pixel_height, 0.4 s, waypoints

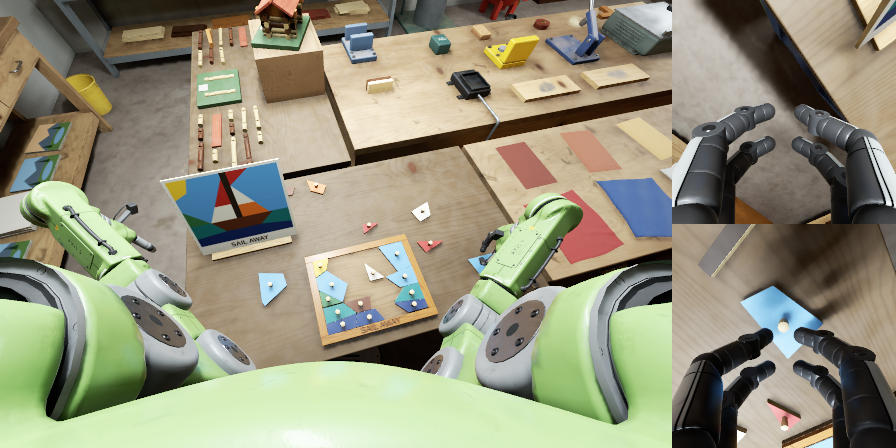R 464 722 273, 0 100 0, -35 0 -94, 18, tips 18 -17 147, 18 17 147, -18 17 146, -18 -17 147. L -552 674 267, 0 100 0, 90 0 -44, 17, tips 18 17 146, 18 -16 146, -18 -16 146, -18 16 146. Base. Head 0 62. Camera 784, 0 88 47, 100 0 0

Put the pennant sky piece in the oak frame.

R484258039500500500501t500500500i500501500m500500500r500501500 L141251109500500500501t500500500m500501500r500500500 B500500500 E501499
